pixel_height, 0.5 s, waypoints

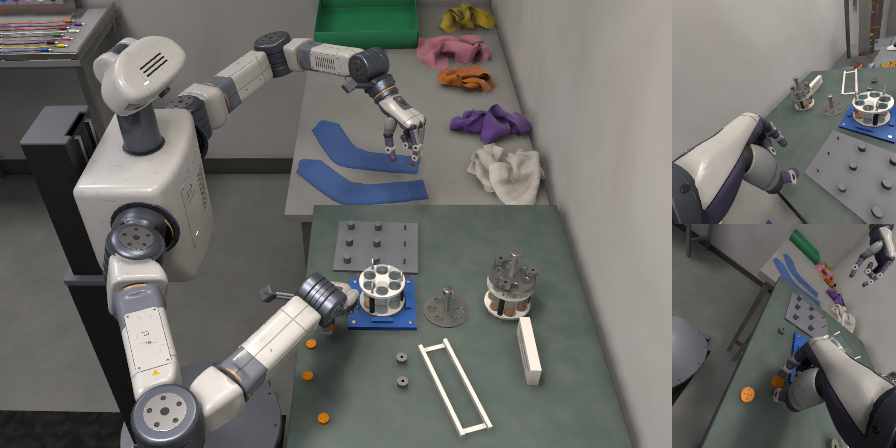R -52 1034 906, 1 100 3, 21 -3 98, 8, tips 15 28 125, 16 59 126, 6 44 69, -10 41 61, -21 40 55. L 117 887 1264, -1 95 -31, -80 17 57, 23, tips 15 -21 124, 15 -74 126, 7 -43 74, -10 -40 66, -22 -39 59. Camera 1069, -3 65 76, 100 4 0

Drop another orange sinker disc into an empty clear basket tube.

R363263131500498500492t501507499i501494498m500500500r500500500l500500500 L402157182500500500501t500500500i500500500m499499500l500500500
